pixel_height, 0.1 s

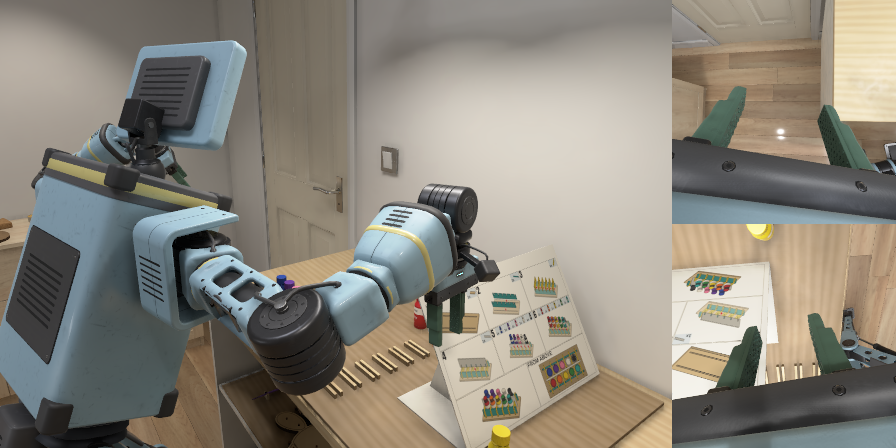R 174 401 669, 4 100 -4, -74 0 -67, 46. L -490 311 1454, 38 82 43, 38 29 -88, 70. Base. Camera 651, 0 30 95, 100 1 0

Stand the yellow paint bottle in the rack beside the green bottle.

R464341242494499495500 L183179339500500500500
